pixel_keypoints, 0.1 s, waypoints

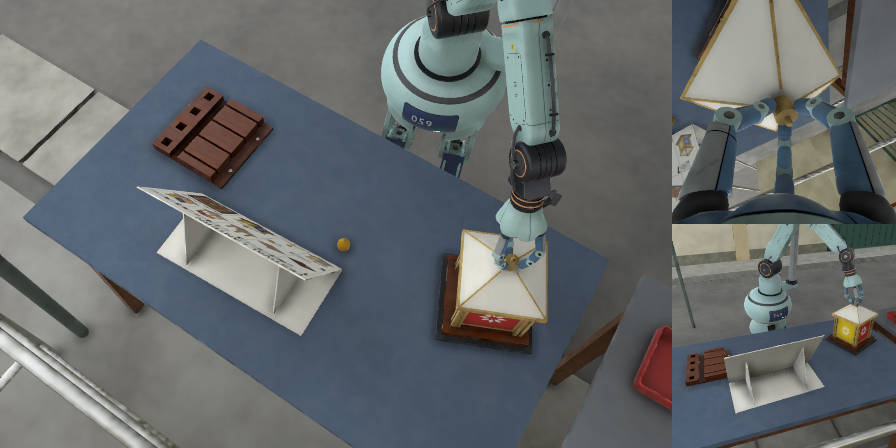R 355 69 1250, 2 72 69, 9 69 -72, 25, tips 0 -19 148, 18 11 148, -18 11 148. Base. Camera 1404, 0 -45 -89

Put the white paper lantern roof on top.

R685484500669533505678567495t500487498i509504499m491504499 B500501500
